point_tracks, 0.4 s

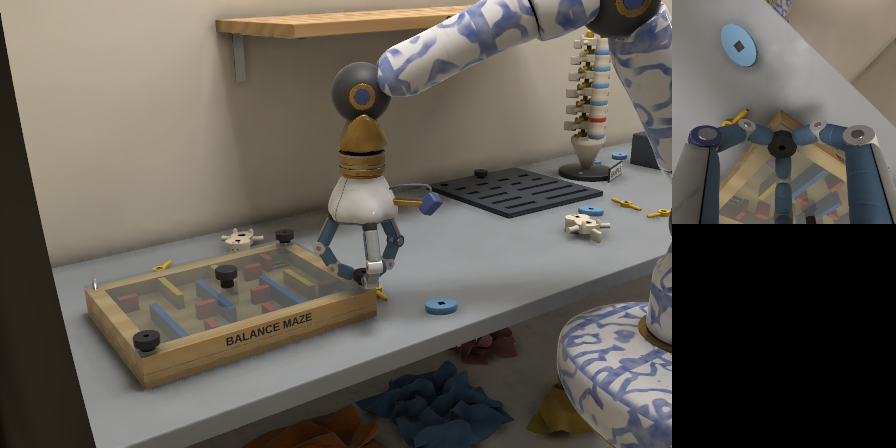R 37 77 970, 3 95 31, -76 22 -61, 24, tips 0 -21 132, 17 8 131, -18 9 131. Base. Camera 433, -3 -95 -32
0: (361.6, 194.2, 0.933)
1: (374.7, 276.0, 0.983)
2: (350.6, 284.8, 0.956)
3: (0.000, -0.021, 0.132)
4: (0.017, 0.008, 0.131)
5: (-0.018, 0.009, 0.131)
base: (0.000, 0.000, 0.000)

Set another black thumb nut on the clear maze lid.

0: (361.8, 195.5, 0.936)
1: (373.6, 282.1, 0.969)
2: (352.6, 280.6, 0.976)
3: (0.000, -0.016, 0.129)
4: (0.010, 0.004, 0.128)
5: (-0.012, 0.004, 0.128)
